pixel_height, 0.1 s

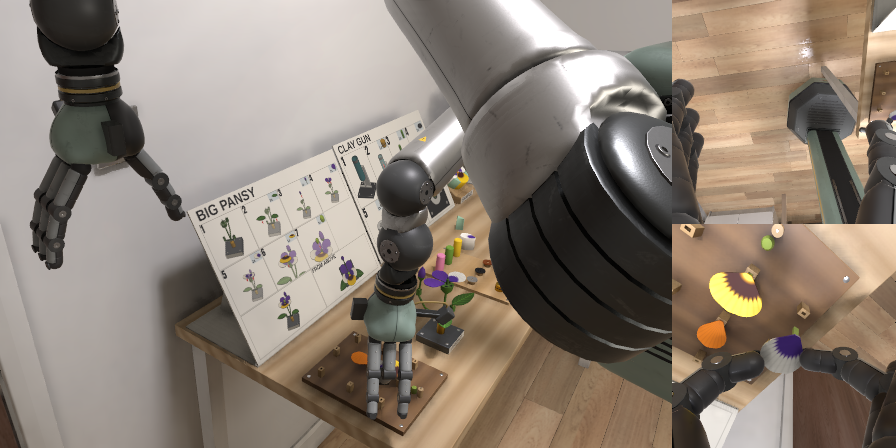R 81 590 667, -10 99 4, 10 5 -99, 24, tips 0 -23 129, 23 87 141, 0 19 130, -23 90 139. L -246 289 554, 0 100 0, 74 0 67, 126, tips 0 76 145, 23 -74 147, 0 -74 147, -23 -74 147. Base. Camera 667, 1 45 89, 100 -3 0

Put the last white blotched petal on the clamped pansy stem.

R389340114499470498485t500502499i500500500m500497498r500503498 L114225379500500500500 B500500500
